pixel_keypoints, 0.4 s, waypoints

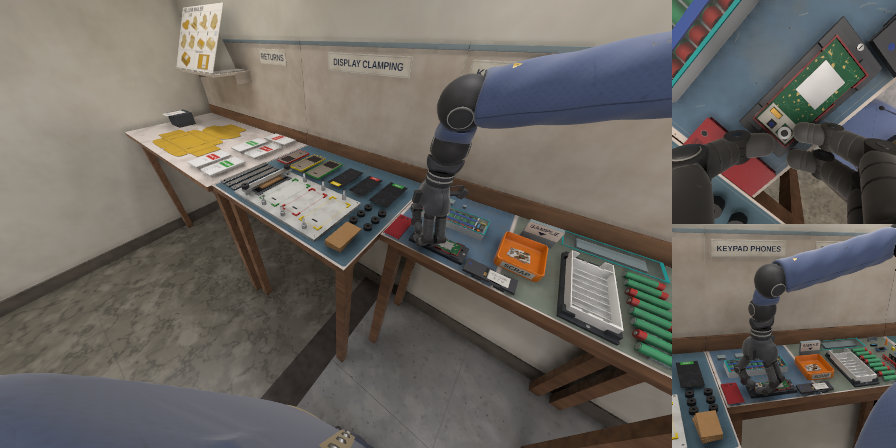R 243 35 648, 0 76 65, 5 65 -76, 15, tips 0 -21 159, 15 18 160, -15 14 159. Camera 471, 0 -76 -65

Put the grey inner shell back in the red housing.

R594465496580508501585524491t500500500i500499500m500503501
